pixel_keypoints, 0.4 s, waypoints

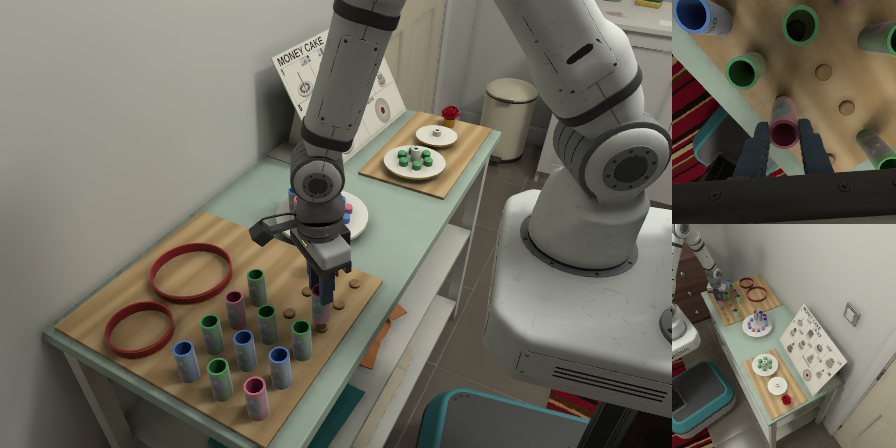R -24 104 833, 1 79 62, -48 -54 69, 27. Base. Camera 1447, 0 -79 -62

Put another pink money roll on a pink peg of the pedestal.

R493429528500532528489511523 B500500500
